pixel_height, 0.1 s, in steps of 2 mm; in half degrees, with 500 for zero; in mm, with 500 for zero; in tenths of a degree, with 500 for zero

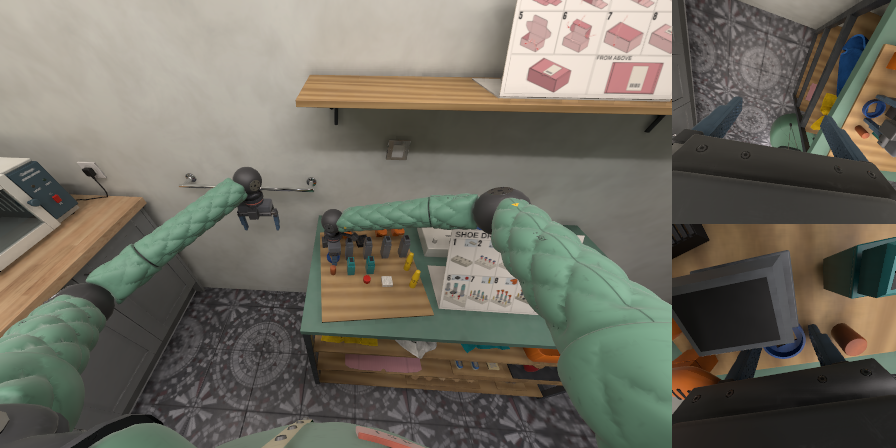R -10 796 613, 0 100 0, 12 0 -99, 66. L -282 632 629, 0 100 0, 100 0 0, 110. Base. Camera 1638, 0 70 71, 100 0 0

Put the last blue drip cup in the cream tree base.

R332255421500500500487 L261226503
